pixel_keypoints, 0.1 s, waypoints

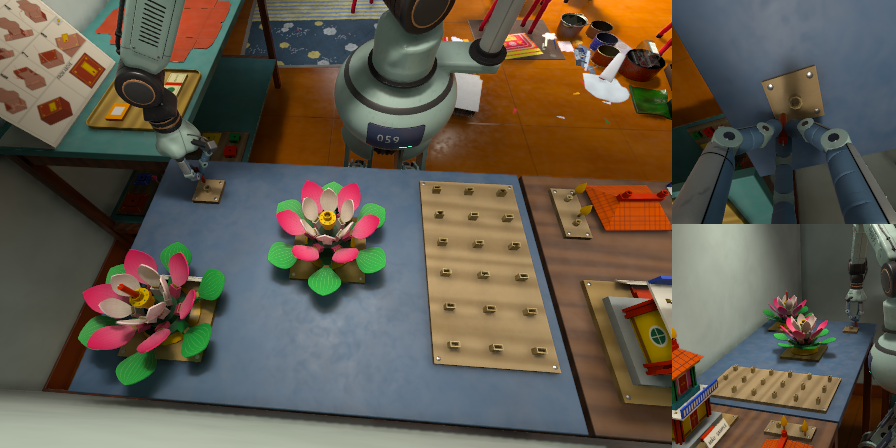R -343 -131 779, 2 50 86, -78 55 -30, 4, tips 0 -11 146, 8 5 146, -8 4 146. Base. Camera 652, -1 -51 -86

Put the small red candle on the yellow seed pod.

R339355457367407464356417460t500515492i480489486m519489486 B500500500
